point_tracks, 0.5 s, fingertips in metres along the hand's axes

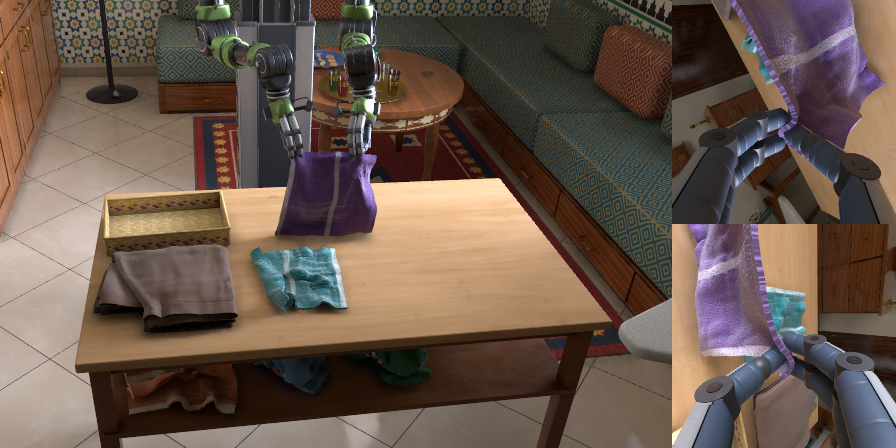R -105 -180 1825, 29 93 -23, 20 -29 -94, 0, tips 0 -6 147, 12 7 148, -12 7 148. L 57 -186 1854, -14 95 -29, 40 32 86, 0, tips 0 9 146, 12 -5 148, -12 -5 147. Base. Camera 1036, 5 -85 -52
0: (280.4, 109.0, 1.853)
1: (292.6, 153.2, 1.835)
2: (293.8, 150.2, 1.816)
3 thumb: (0.000, -0.006, 0.147)
4 index: (0.012, 0.007, 0.148)
5 middle: (-0.012, 0.007, 0.148)
10: (363.6, 107.9, 1.888)
11: (358.8, 151.7, 1.862)
12: (355.9, 148.5, 1.845)
13 thumb: (0.000, 0.009, 0.146)
14 index: (0.012, -0.005, 0.148)
15 middle: (-0.012, -0.005, 0.147)
base: (0.000, 0.000, 0.000)

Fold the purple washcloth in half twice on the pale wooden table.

0: (273.2, 122.8, 1.905)
1: (285.2, 166.2, 1.891)
2: (286.5, 163.5, 1.872)
3 thumb: (0.000, 0.006, 0.142)
4 index: (0.012, -0.001, 0.144)
5 middle: (-0.012, -0.002, 0.144)
10: (354.2, 120.7, 1.945)
11: (350.1, 163.8, 1.921)
12: (347.0, 161.0, 1.904)
13 thumb: (0.000, 0.001, 0.143)
14 index: (0.012, 0.003, 0.144)
15 middle: (-0.012, 0.000, 0.145)
